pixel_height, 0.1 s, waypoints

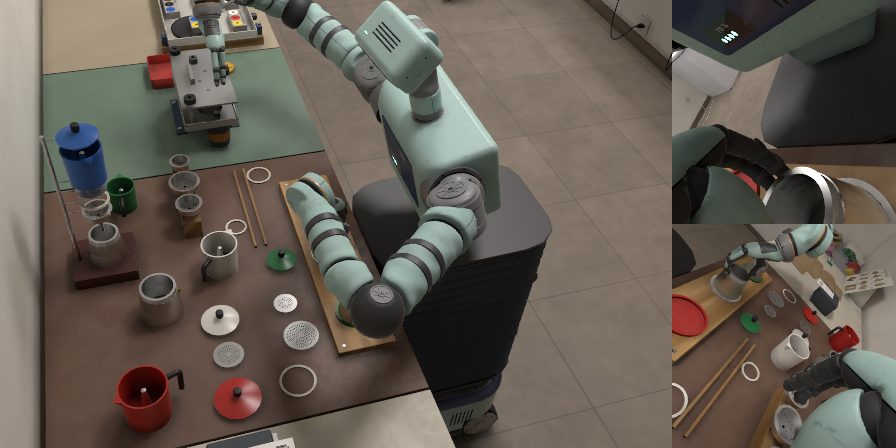R -233 919 1423, 0 100 0, 20 0 -98, 81, tips 13 -10 103, 18 89 104, 3 90 105. L 40 1094 1076, 0 100 0, -41 0 -91, 53, tips 13 -6 105, 18 -71 106, 4 -71 105. Base. Camera 1177, 3 70 71, 100 -4 0

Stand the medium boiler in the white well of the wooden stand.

R218068257t500500500 L332231084500499500487t501497500i500501500m500501500 B500500500
